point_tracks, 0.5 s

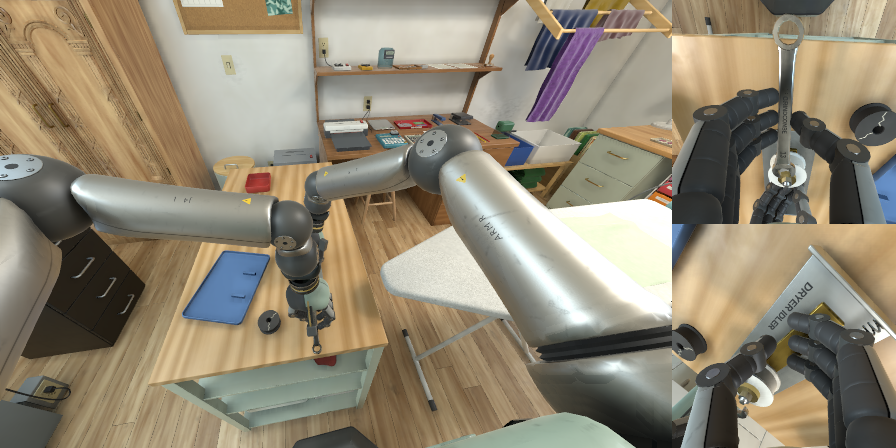R -98 142 713, -21 89 41, 56 -23 79, 11, tips 0 -17 145, 23 12 146, 0 12 145, -23 9 145. L -54 226 563, 6 74 67, -99 12 -5, 9, tips 0 15 145, 23 -13 146, 0 -12 147, -23 -12 147. Base. Head -11 42. Camera 607, 0 -75 -66
0: (310.0, 235.3, 0.664)
1: (300.1, 270.8, 0.700)
2: (306.8, 266.9, 0.725)
3: (0.000, -0.017, 0.145)
4: (0.023, 0.012, 0.146)
5: (0.000, 0.012, 0.145)
6: (-0.023, 0.009, 0.145)
10: (306.0, 288.6, 0.482)
11: (307.2, 316.2, 0.562)
12: (319.0, 314.4, 0.563)
13: (0.000, 0.015, 0.145)
14: (0.023, -0.013, 0.146)
15: (0.000, -0.012, 0.147)
16: (-0.023, -0.012, 0.147)
base: (0.000, 0.000, 0.000)
head: (-0.198, 0.725)

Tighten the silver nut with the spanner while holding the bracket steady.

0: (311.2, 240.8, 0.676)
1: (299.6, 276.2, 0.706)
2: (308.6, 270.9, 0.740)
3: (0.000, -0.016, 0.145)
4: (0.023, 0.021, 0.148)
5: (0.000, 0.024, 0.149)
6: (-0.023, 0.041, 0.151)
10: (306.1, 284.5, 0.492)
11: (309.2, 311.5, 0.573)
12: (317.1, 310.4, 0.574)
13: (0.000, 0.006, 0.142)
14: (0.023, -0.010, 0.145)
15: (0.000, -0.008, 0.145)
16: (-0.023, -0.008, 0.145)
